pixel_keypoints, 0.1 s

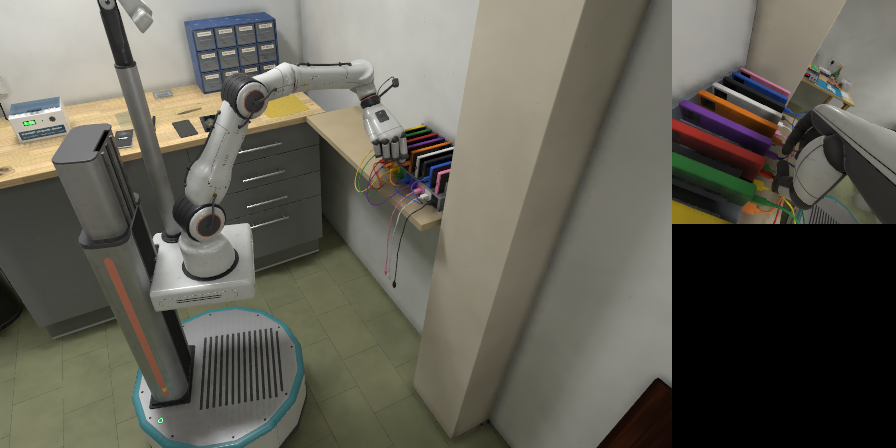R 195 -209 1470, 19 75 64, 38 54 -75, 1, tips 24 50 155, 26 84 156, 9 61 100, -14 58 89, -31 56 79. Base. Camera 1728, -1 -79 -61

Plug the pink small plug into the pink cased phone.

R554355498555399500560406495t500497500i499503500m500500503r500500503l500500501 B500500500
